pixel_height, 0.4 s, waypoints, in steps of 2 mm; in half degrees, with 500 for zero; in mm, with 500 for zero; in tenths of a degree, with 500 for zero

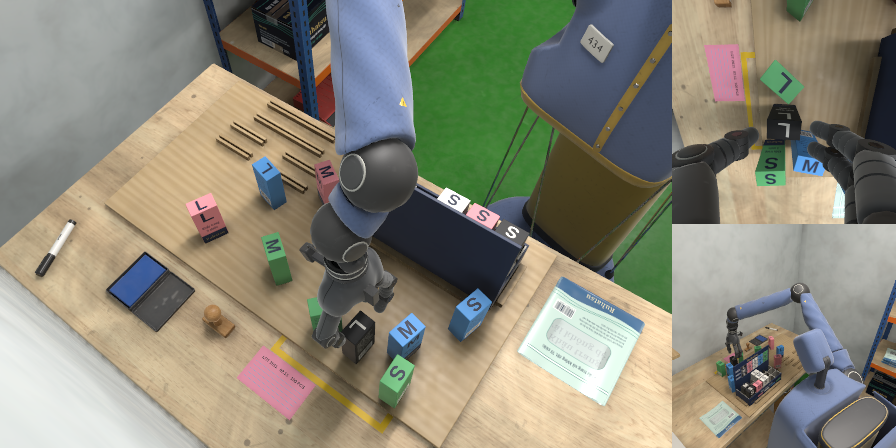R -8 856 329, 5 100 -5, 66 0 75, 65, tips 0 -44 177, 15 43 178, -15 43 178. Base. Camera 1916, -4 86 51, 100 5 0

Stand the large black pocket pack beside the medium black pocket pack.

R355324513500500501489t500507500i500494500m500493500 B500500500
